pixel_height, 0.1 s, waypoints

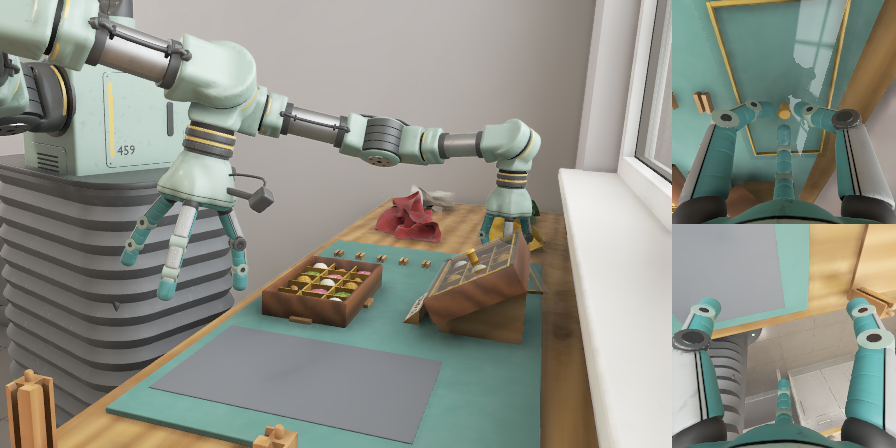R -181 233 716, -20 97 -13, -81 -24 -54, 142, tips 0 -82 147, 71 41 147, -71 41 147. L 360 338 1224, 0 100 0, 95 0 31, 27, tips 0 21 146, 18 -11 146, -18 -11 147. Base. Camera 384, 1 22 97, 100 -4 0

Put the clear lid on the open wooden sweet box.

R178274151501500500500t500500500i500500500m500500500 L503260040500500500499t500499500i500500500m500500499 B500500500
